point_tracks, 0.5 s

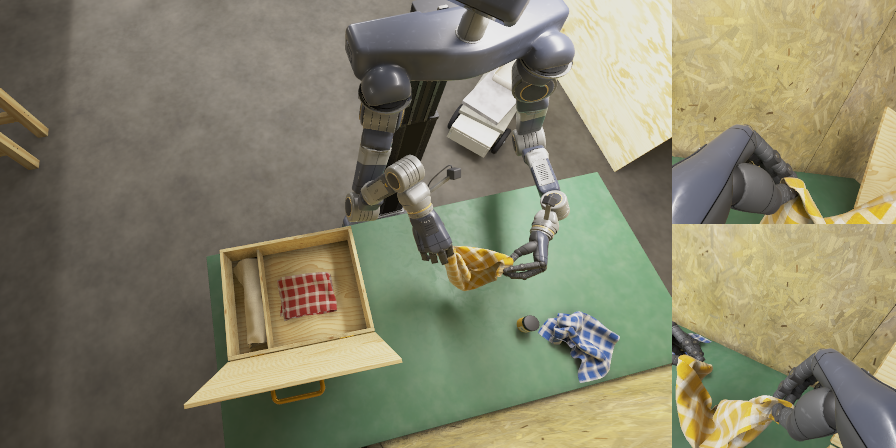R 272 67 913, 37 47 80, 24 78 -57, 0, tips 15 41 123, 20 57 126, 4 56 125, -13 50 122, -28 52 109. L 463 123 978, -87 47 18, -28 -75 60, 0, tips 16 -37 125, 21 -49 125, 4 -49 126, -12 -47 122, -27 -49 109. Base. Camera 2060, 0 -39 -92
0: (435.7, 227.7, 0.817)
1: (441.1, 246.5, 0.919)
2: (444.4, 253.1, 0.907)
3: (0.015, 0.041, 0.123)
4: (0.020, 0.057, 0.126)
5: (0.004, 0.056, 0.125)
6: (-0.013, 0.050, 0.122)
7: (-0.028, 0.052, 0.109)
10: (549.8, 248.5, 0.956)
11: (504.5, 265.6, 0.984)
12: (508.7, 271.7, 0.972)
13: (0.016, -0.037, 0.125)
14: (0.021, -0.049, 0.125)
15: (0.004, -0.049, 0.126)
16: (-0.012, -0.047, 0.122)
17: (-0.027, -0.049, 0.109)
base: (0.000, 0.000, 0.000)

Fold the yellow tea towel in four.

0: (417.4, 231.3, 0.871)
1: (428.6, 244.2, 0.972)
2: (431.5, 250.5, 0.962)
3: (0.017, 0.058, 0.116)
4: (0.020, 0.044, 0.121)
5: (0.004, 0.052, 0.123)
6: (-0.013, 0.051, 0.122)
7: (-0.028, 0.053, 0.109)
10: (574.2, 236.2, 0.881)
11: (524.5, 256.1, 0.914)
12: (529.3, 262.3, 0.900)
13: (0.017, -0.063, 0.115)
14: (0.020, -0.036, 0.120)
15: (0.005, -0.041, 0.122)
